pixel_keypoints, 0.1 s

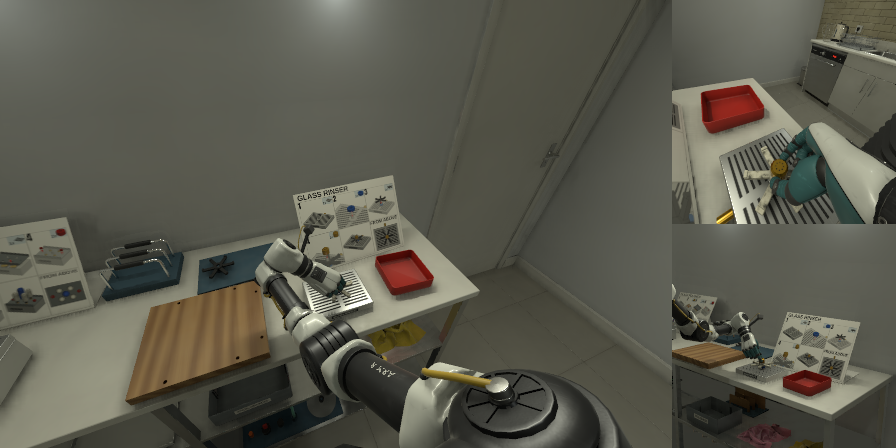R 0 189 805, 26 45 86, 85 31 -42, 14, tips 15 26 125, 15 67 126, 7 44 74, -10 40 66, -22 39 60. Base. Head -36 36. Camera 705, 0 -81 -59

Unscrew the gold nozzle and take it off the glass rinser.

R488570500496584498502588503t500501500i500495500m500500500l500500500 B500500500 E501500
